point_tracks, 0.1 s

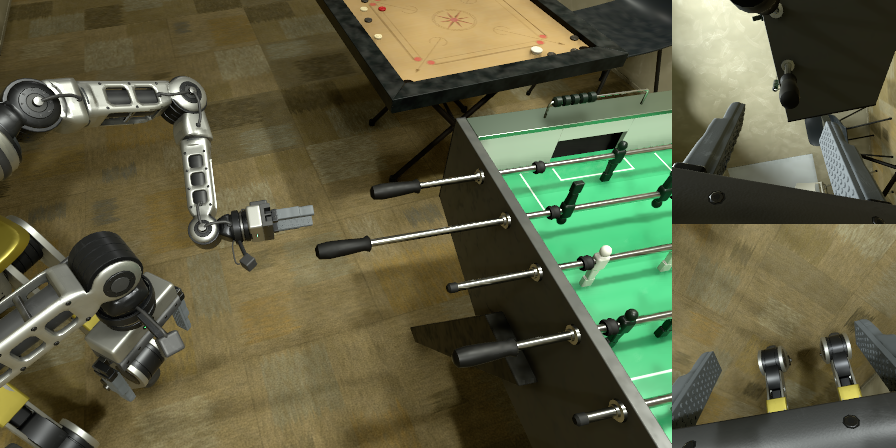R -254 185 718, 0 66 75, -45 67 -59, 110. L -60 -16 1058, 98 -16 13, -9 28 96, 62. Camera 1575, 0 -66 -75
0: (129.1, 308.4, 0.628)
1: (183.7, 318.5, 0.756)
2: (122.3, 394.5, 0.679)
10: (248.2, 224.4, 1.042)
11: (305.6, 221.0, 1.098)
12: (306.9, 209.2, 1.019)

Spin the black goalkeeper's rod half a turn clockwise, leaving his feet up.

0: (129.2, 308.3, 0.628)
1: (183.7, 318.4, 0.756)
2: (122.4, 394.4, 0.679)
10: (268.9, 212.8, 1.064)
11: (325.0, 214.1, 1.116)
12: (325.8, 193.2, 1.044)
